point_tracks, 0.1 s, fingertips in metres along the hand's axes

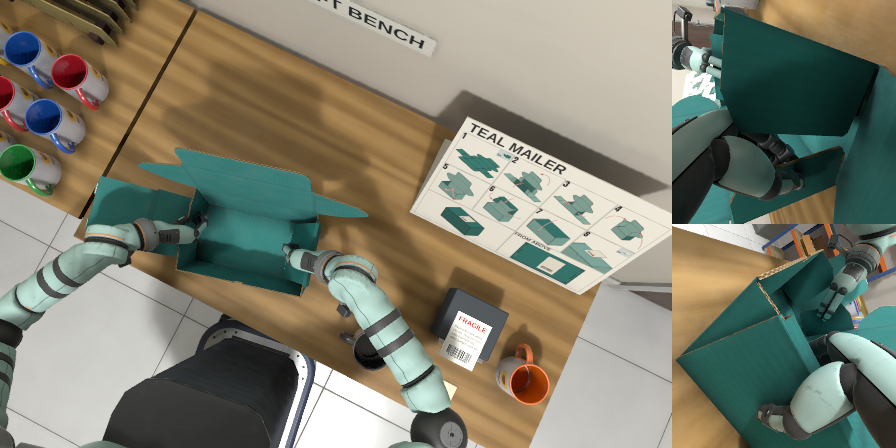R -61 63 1021, 3 -16 99, -98 -20 0, 31, tips 14 22 104, 17 66 105, 3 65 104. L -302 -14 1036, 17 -51 84, -96 -27 3, 1, tips 12 -31 105, 18 -45 105, 3 -45 106. Base. Camera 1090, -1 -11 -99
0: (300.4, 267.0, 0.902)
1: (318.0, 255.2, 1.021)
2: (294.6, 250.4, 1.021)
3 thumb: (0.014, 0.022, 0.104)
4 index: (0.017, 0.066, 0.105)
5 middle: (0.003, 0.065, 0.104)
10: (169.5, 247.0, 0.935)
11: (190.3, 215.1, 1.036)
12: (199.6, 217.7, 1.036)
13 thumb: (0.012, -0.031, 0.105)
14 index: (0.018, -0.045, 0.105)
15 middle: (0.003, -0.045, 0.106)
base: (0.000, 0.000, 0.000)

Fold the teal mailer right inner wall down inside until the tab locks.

0: (300.2, 266.4, 0.910)
1: (315.8, 254.7, 1.028)
2: (299.5, 251.3, 1.029)
3 thumb: (0.017, 0.054, 0.089)
4 index: (0.017, 0.041, 0.099)
5 middle: (0.003, 0.051, 0.101)
10: (169.0, 247.4, 0.933)
11: (189.1, 215.1, 1.034)
12: (200.2, 218.3, 1.033)
13 thumb: (0.013, -0.029, 0.104)
14 index: (0.018, -0.050, 0.105)
15 middle: (0.003, -0.049, 0.105)
base: (0.000, 0.000, 0.001)
